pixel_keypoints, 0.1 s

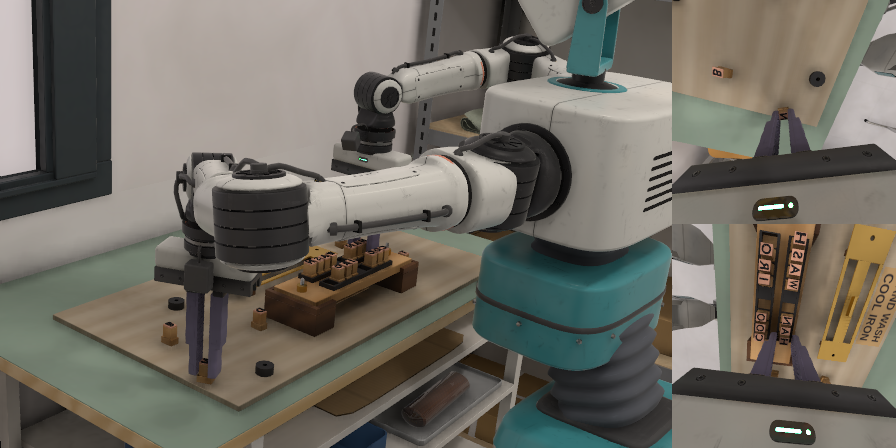R 47 32 1550, -8 94 32, -80 -26 55, 27. L -173 187 1204, -8 94 32, 97 15 -19, 15. Base. Camera 615, 8 -94 -32

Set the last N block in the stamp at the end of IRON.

R533423499 L373581501381708502361702500 B500500500
